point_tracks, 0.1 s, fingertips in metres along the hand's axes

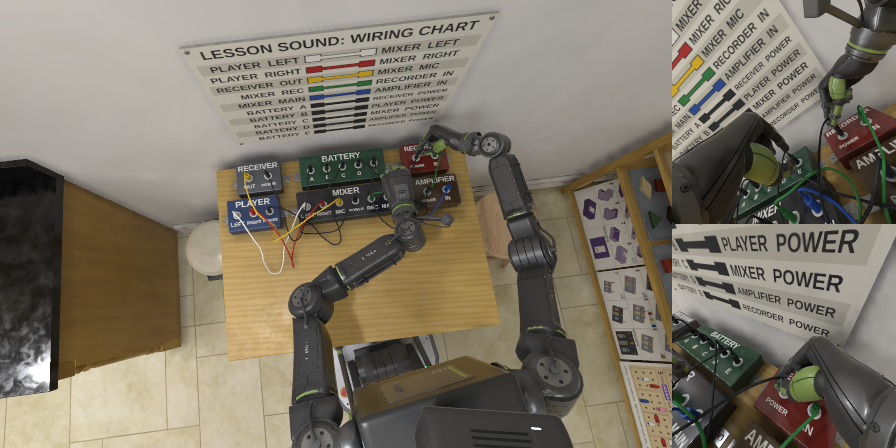R 253 -220 1116, -58 40 71, -38 -90 20, 0, tips 15 40 125, 18 50 125, 6 45 63, -10 43 56, -22 41 51. L 171 -130 1044, -6 -29 96, 11 95 29, 6, tips 15 -32 124, 16 -62 125, 7 -43 75, -10 -40 66, -21 -39 60. Base. Camera 1965, 0 -21 -98
0: (450.3, 127.1, 1.030)
1: (420.0, 153.1, 1.114)
2: (417.2, 147.4, 1.118)
3 thumb: (0.015, 0.040, 0.125)
4 index: (0.018, 0.050, 0.125)
5 middle: (0.006, 0.045, 0.063)
6 ring: (-0.010, 0.043, 0.056)
7 little: (-0.022, 0.041, 0.051)
10: (405.8, 185.0, 0.930)
11: (395.7, 181.5, 1.048)
12: (395.2, 172.5, 1.040)
13 thumb: (0.015, -0.032, 0.124)
14 index: (0.016, -0.062, 0.125)
15 middle: (0.007, -0.043, 0.075)
16 ring: (-0.010, -0.040, 0.066)
17 little: (-0.021, -0.039, 0.060)
base: (0.000, 0.000, 0.000)

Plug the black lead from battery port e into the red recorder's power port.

0: (450.0, 127.6, 1.032)
1: (419.8, 153.6, 1.116)
2: (417.0, 147.9, 1.120)
3 thumb: (0.015, 0.049, 0.122)
4 index: (0.018, 0.042, 0.122)
5 middle: (0.006, 0.044, 0.066)
6 ring: (-0.010, 0.042, 0.059)
7 little: (-0.021, 0.040, 0.053)
10: (405.8, 184.9, 0.930)
11: (395.7, 181.4, 1.048)
12: (395.2, 172.3, 1.041)
17 little: (-0.021, -0.039, 0.059)
